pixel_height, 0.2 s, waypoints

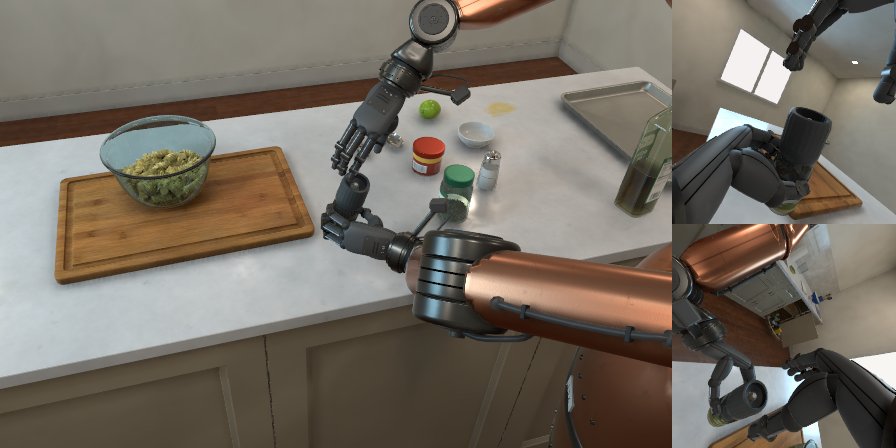R 52 522 746, -24 97 10, -55 -5 -83, 75, tips 13 -4 105, 18 83 106, 3 84 105, -10 84 102. L 27 634 759, -34 17 92, 93 19 31, 39, tips 13 -13 104, 18 -64 105, 3 -65 105, -11 -63 102. Camera 765, 1 66 75, 100 -2 0

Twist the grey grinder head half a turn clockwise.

R362165232500501500494t500505500i500496500m500495500r500495500 L344210131500500500486t502476494i499514497m501509498r500503499
